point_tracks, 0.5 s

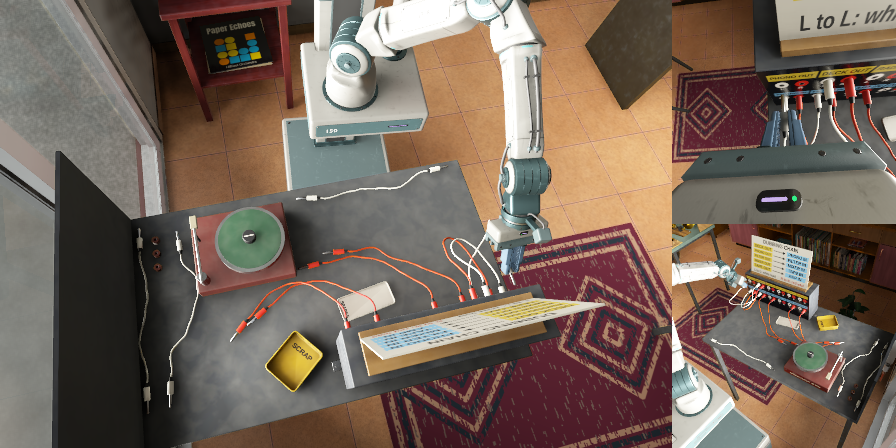R 382 94 929, 10 83 56, -97 20 -12, 11. Camera 1020, 5 -38 -93
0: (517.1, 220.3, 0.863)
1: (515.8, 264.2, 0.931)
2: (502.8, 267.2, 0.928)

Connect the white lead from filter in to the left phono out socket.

0: (521.8, 230.3, 0.854)
1: (517.7, 274.4, 0.922)
2: (509.3, 276.4, 0.920)
